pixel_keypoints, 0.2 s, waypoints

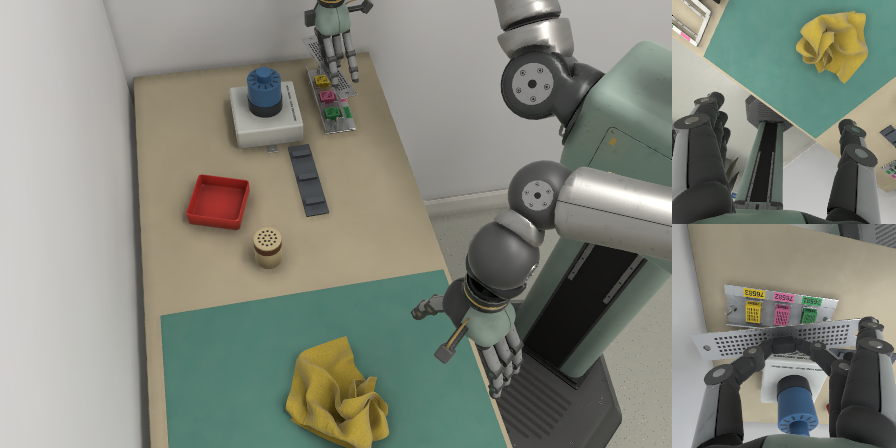R -15 -377 1461, -3 62 79, 43 72 -55, 23, tips 0 -21 144, 23 87 141, 0 19 146, -23 80 144. L 177 169 905, -4 58 81, -74 -56 37, 126, tips 0 76 145, 23 -74 147, 0 -74 147, -23 -74 147. Base. Camera 1101, 4 -58 -81

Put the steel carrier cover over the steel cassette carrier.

R494200519491261515494273520t500509497i500500500m500487496r500500500 L643617500583630500667728500 B500500500
